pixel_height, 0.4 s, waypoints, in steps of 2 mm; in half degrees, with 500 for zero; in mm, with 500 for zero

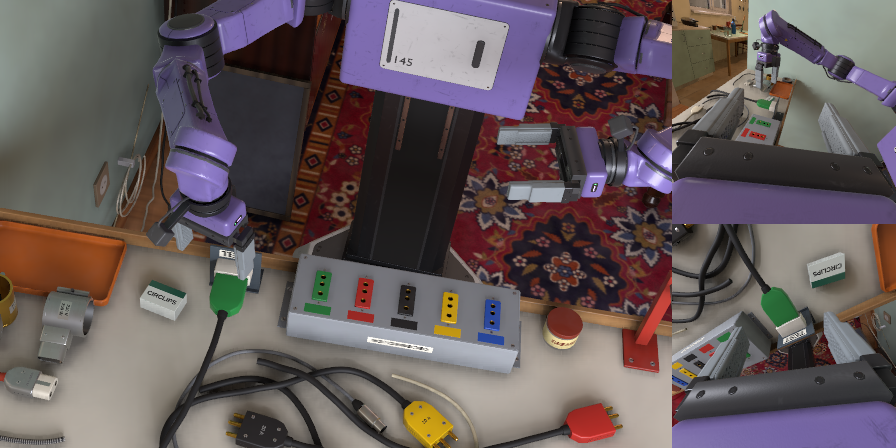R -59 1207 972, 9 99 5, -87 5 49, 94. L 346 1047 1037, -100 7 -4, -4 -2 100, 94. Camera 2244, 7 75 65, 100 -10 0

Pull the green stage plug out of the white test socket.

R222264509504456505500 L510161599500500500500
